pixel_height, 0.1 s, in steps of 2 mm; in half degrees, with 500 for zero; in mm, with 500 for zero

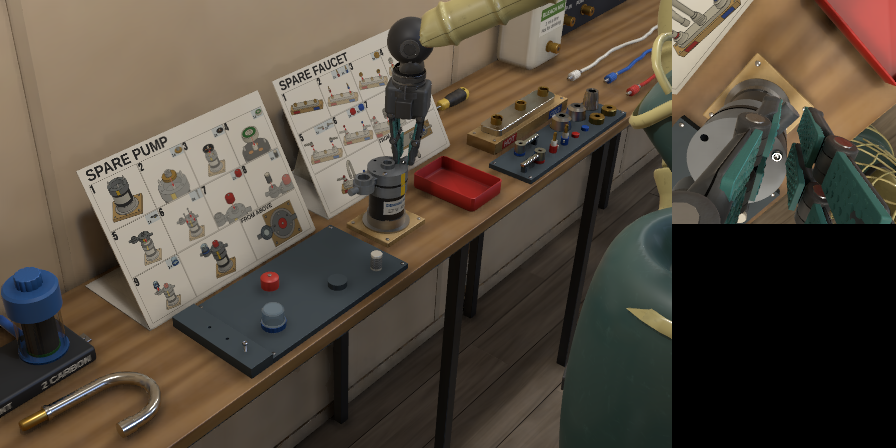R 134 892 1602, 0 100 0, 97 0 -25, 16. Camera 1910, 0 55 83, 100 0 0

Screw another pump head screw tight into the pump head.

R405151508500500500484
